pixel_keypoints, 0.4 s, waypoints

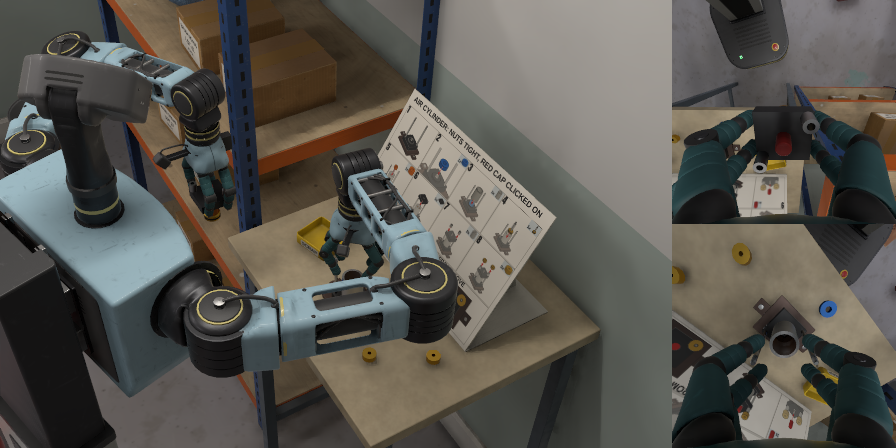R 32 73 1577, -1 72 69, -97 -18 18, 38, tips 19 -27 131, 19 27 131, -19 27 131, -19 -27 131. L -228 -53 1582, -1 72 69, -50 -60 62, 52, tips 19 33 131, 19 -35 131, -19 -35 131, -19 34 131. Base. Camera 1255, 1 -72 -69

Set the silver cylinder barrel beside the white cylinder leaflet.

R517510517533585516499574516t500500500i500500500m500500500r500500500 L368376500368441497380469503t500484497i500525494m500525494r500476494 B500500500
